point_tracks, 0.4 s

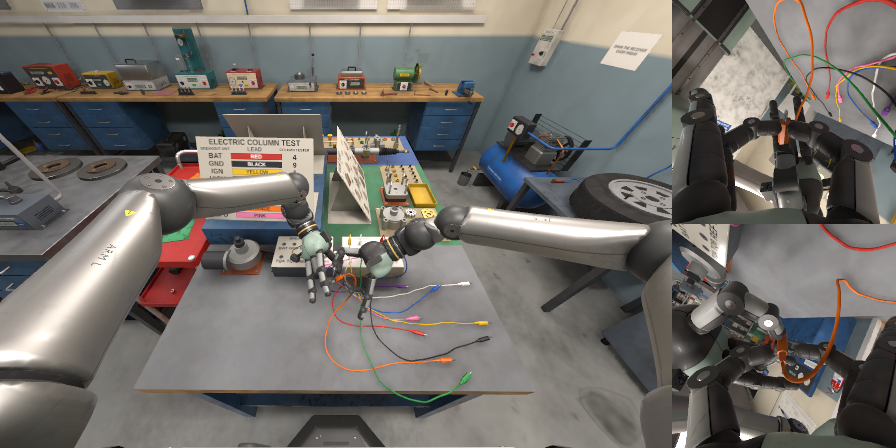R 9 144 589, -82 52 26, 50 86 -15, 22, tips 0 -21 129, 23 103 129, 0 19 130, -23 102 129. L 1 154 595, 50 85 -16, 51 -14 85, 4, tips 0 12 128, 23 -84 143, 0 -10 130, -23 -78 145. Base. Head 0 44. Camera 687, 0 -72 -70
0: (378.1, 255.8, 0.558)
1: (334.6, 270.5, 0.592)
2: (342.6, 284.9, 0.586)
3: (0.000, -0.021, 0.129)
4: (0.023, 0.103, 0.129)
5: (0.000, 0.019, 0.130)
6: (-0.023, 0.102, 0.129)
10: (313.5, 241.9, 0.614)
11: (337.7, 279.3, 0.605)
12: (333.2, 282.6, 0.585)
13: (0.000, 0.012, 0.128)
14: (0.023, -0.084, 0.143)
15: (0.000, -0.010, 0.130)
16: (-0.023, -0.078, 0.145)
base: (0.000, 0.000, 0.000)
head: (-0.001, 0.768)

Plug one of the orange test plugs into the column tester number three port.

0: (377.9, 256.7, 0.558)
1: (335.3, 272.8, 0.592)
2: (341.6, 284.2, 0.587)
3: (0.000, -0.017, 0.129)
5: (0.000, 0.014, 0.130)
10: (313.6, 241.8, 0.614)
11: (337.5, 279.6, 0.603)
12: (333.7, 282.3, 0.586)
13: (0.000, -0.004, 0.117)
14: (0.023, -0.088, 0.140)
15: (0.000, 0.016, 0.110)
head: (-0.003, 0.769)
